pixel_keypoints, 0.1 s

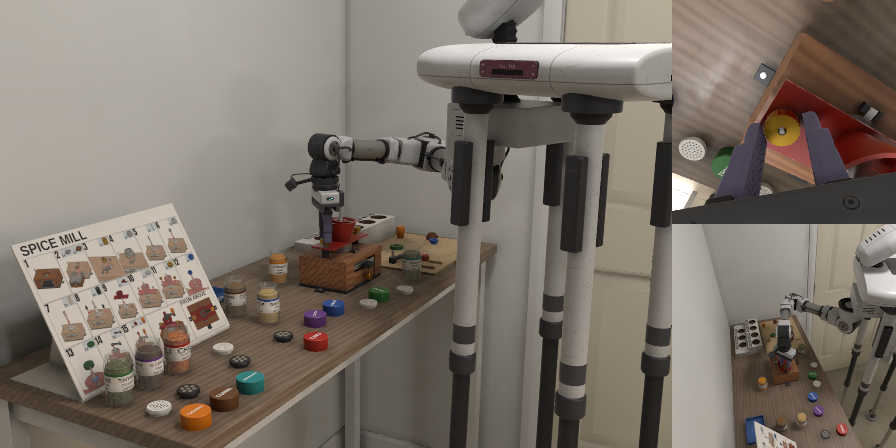R -26 30 1968, 1 97 24, -23 -23 95, 32. Base. Camera 620, 0 -97 -23

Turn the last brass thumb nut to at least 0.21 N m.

R488447500490518508487516492
